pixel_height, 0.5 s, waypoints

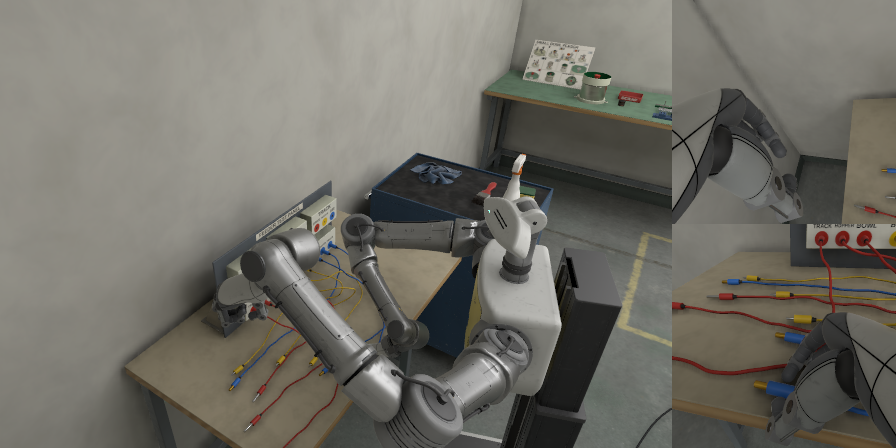R 49 1167 963, -36 81 -47, -79 0 61, 9, tips 17 33 122, 18 69 123, 6 47 80, -10 43 72. L -183 709 744, -1 98 18, 100 0 5, 10, tips 17 -32 122, 18 -70 124, 7 -47 80, -11 -43 71. Base. Camera 1171, 0 54 84, 100 -1 0

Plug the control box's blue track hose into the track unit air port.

R350383001500501499493t501505501i501494500m500500500r500500500 L242317462500500500499t500500500i500500500m500500500r500500501 B500500500
